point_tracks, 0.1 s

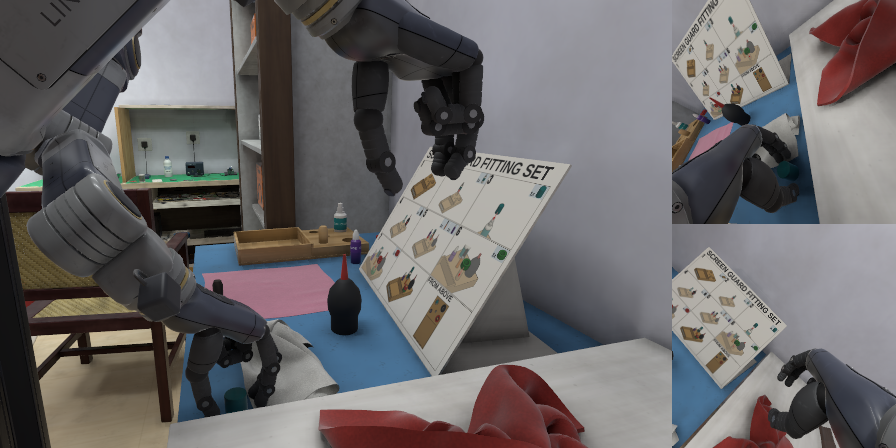R 70 -46 355, 18 93 31, 87 -30 38, 40, tips 15 19 124, 24 74 125, 6 74 125, -10 40 66, -21 39 59. L -108 190 463, 0 97 22, -81 13 -57, 36, tips 15 -21 125, 23 -72 126, 6 -72 125, -10 -40 66, -21 -39 60. Base. Camera 310, 0 -97 -23
0: (399.9, 11.5, 0.317)
1: (389.3, 177.5, 0.343)
2: (446.8, 159.7, 0.366)
3: (0.015, 0.019, 0.124)
4: (0.024, 0.074, 0.125)
5: (0.006, 0.074, 0.125)
6: (-0.010, 0.040, 0.066)
7: (-0.021, 0.039, 0.059)
10: (229.1, 294.8, 0.436)
11: (209.8, 408.2, 0.447)
12: (258.6, 389.3, 0.479)
13: (0.015, -0.021, 0.125)
14: (0.023, -0.072, 0.126)
15: (0.006, -0.072, 0.125)
16: (-0.010, -0.040, 0.066)
17: (-0.021, -0.039, 0.060)
base: (0.000, 0.000, 0.000)

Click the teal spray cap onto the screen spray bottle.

0: (399.4, 11.2, 0.317)
1: (388.9, 177.4, 0.343)
2: (446.5, 159.5, 0.366)
4: (0.024, 0.073, 0.125)
10: (228.8, 294.3, 0.436)
11: (212.3, 406.8, 0.448)
12: (256.0, 389.9, 0.477)
13: (0.015, -0.026, 0.125)
14: (0.023, -0.066, 0.126)
15: (0.006, -0.068, 0.125)
